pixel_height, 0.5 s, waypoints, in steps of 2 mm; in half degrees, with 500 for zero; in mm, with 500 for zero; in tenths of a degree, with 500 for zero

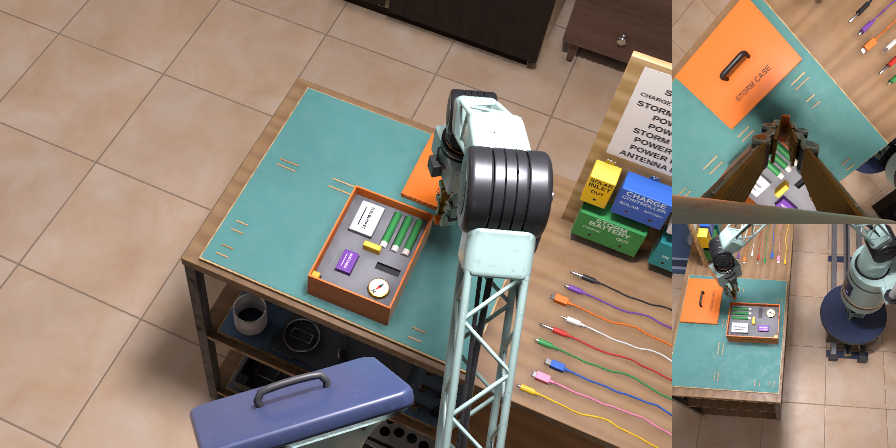R 301 1673 1120, 0 100 1, 23 1 -97, 15. Base. Camera 2612, 3 84 54, 100 -4 0

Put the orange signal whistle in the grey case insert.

R414230480499549501494 B500500500
